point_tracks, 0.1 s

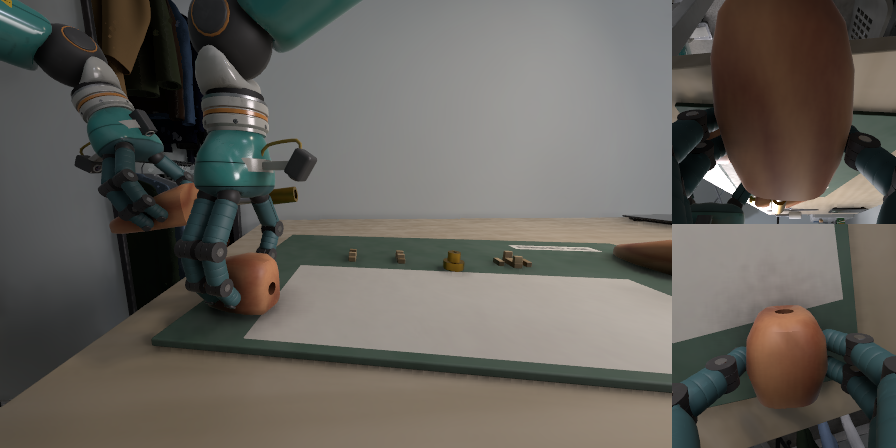R -98 57 272, -1 99 16, -32 15 -93, 49, tips 0 -32 145, 12 34 146, -12 34 147. L -231 -21 365, 51 85 12, 10 -20 98, 74, tips 0 47 145, 12 -45 146, -12 -43 146. Base. Head 0 10. Camera 144, 0 -98 -18
0: (238.2, 161.5, 0.253)
1: (263.2, 266.2, 0.304)
2: (220.1, 288.6, 0.240)
3: (0.000, -0.032, 0.145)
4: (0.012, 0.034, 0.146)
5: (-0.012, 0.034, 0.147)
10: (123.3, 133.9, 0.350)
11: (195.1, 204.3, 0.411)
12: (147.5, 213.9, 0.319)
13: (0.000, 0.047, 0.145)
14: (0.012, -0.045, 0.146)
15: (-0.012, -0.043, 0.146)
base: (0.000, 0.000, 0.000)
head: (0.000, 0.176)

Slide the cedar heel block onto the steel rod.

0: (236.8, 155.3, 0.252)
1: (258.5, 263.2, 0.296)
2: (224.2, 279.9, 0.245)
3: (0.000, -0.007, 0.136)
4: (0.012, 0.011, 0.140)
5: (-0.012, 0.010, 0.141)
10: (122.7, 133.4, 0.349)
11: (192.1, 204.3, 0.403)
12: (151.9, 212.2, 0.325)
13: (0.000, 0.001, 0.131)
14: (0.012, -0.008, 0.137)
15: (-0.012, -0.005, 0.136)
head: (-0.001, 0.177)
